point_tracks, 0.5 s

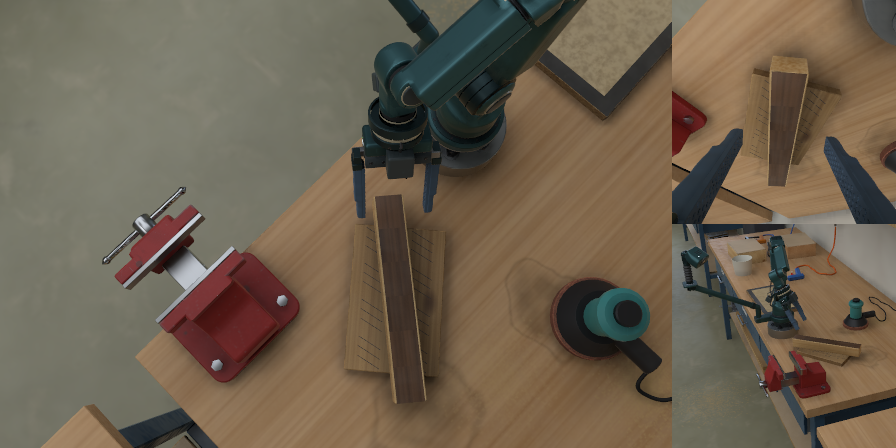R 80 -25 904, 5 62 79, 100 -9 1, 80. Camera 1017, 0 -19 -98
0: (395.7, 141.7, 0.809)
1: (357.1, 207.6, 0.903)
2: (429.6, 201.2, 0.904)

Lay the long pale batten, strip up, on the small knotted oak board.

done
